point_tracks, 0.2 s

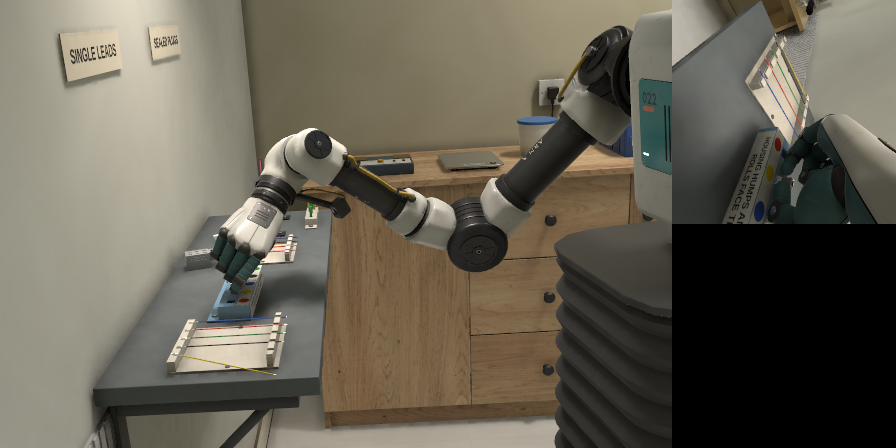R -152 100 1092, -45 87 23, -9 21 -97, 0, tips 17 35 107, 19 57 108, 7 44 68, -10 41 60, -22 40 55. Base. Camera 1267, -7 -96 -28
0: (267.4, 220.3, 1.065)
1: (234.7, 287.8, 1.102)
2: (231.7, 291.9, 1.082)
3: (0.017, 0.035, 0.107)
4: (0.019, 0.057, 0.108)
5: (0.007, 0.044, 0.068)
6: (-0.010, 0.041, 0.060)
7: (-0.022, 0.040, 0.055)
base: (0.000, 0.000, 0.000)

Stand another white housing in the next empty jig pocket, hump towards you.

0: (266.7, 215.0, 1.065)
1: (235.4, 282.2, 1.106)
2: (231.1, 287.4, 1.080)
3: (0.017, 0.032, 0.107)
4: (0.018, 0.063, 0.108)
5: (0.007, 0.044, 0.070)
6: (-0.010, 0.041, 0.062)
7: (-0.022, 0.040, 0.057)
